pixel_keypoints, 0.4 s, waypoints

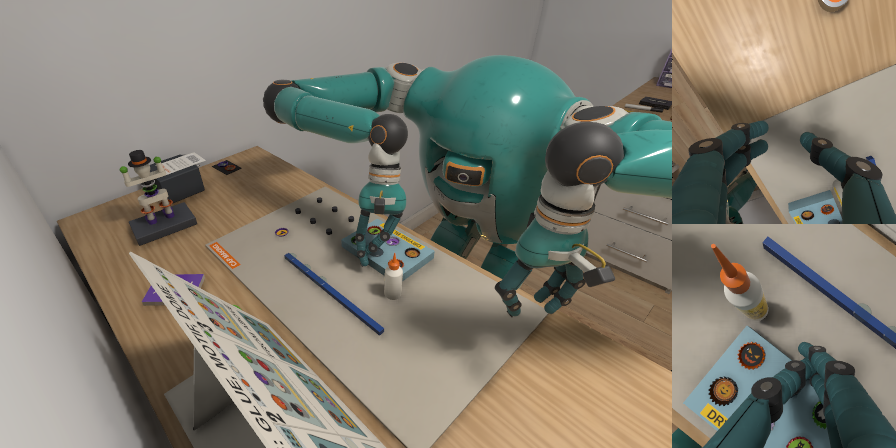R 84 60 784, -5 95 29, -99 -8 12, 0, tips 0 27 138, 12 25 156, -12 27 156. L 282 114 566, 5 81 59, -97 19 -17, 34, tips 0 26 146, 12 -25 147, -12 -25 147. Base. Camera 557, -5 -81 -59

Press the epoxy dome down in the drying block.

R545456499546544499536542499t500507494i500494499m500485497 L715518500675622499710609501t500500500i500500500m500501500 B500500500
